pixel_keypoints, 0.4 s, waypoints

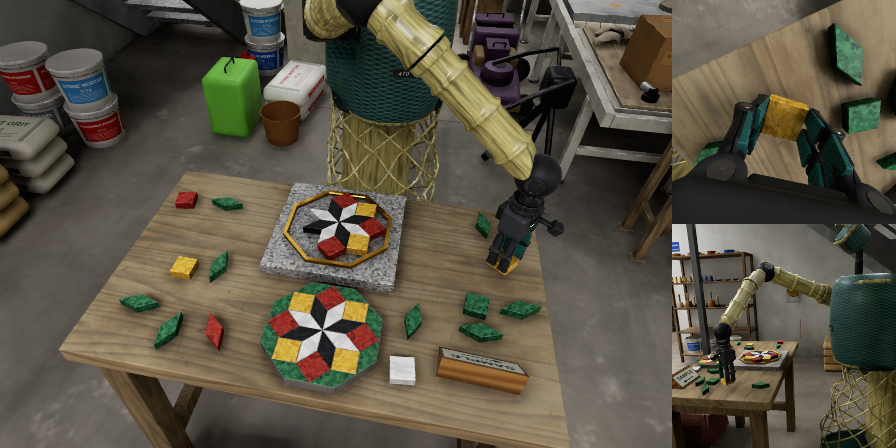R 393 73 1062, -2 73 69, -76 44 -48, 49. Base. Camera 852, 1 -72 -69

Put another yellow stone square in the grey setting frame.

R618444523614494522602514522
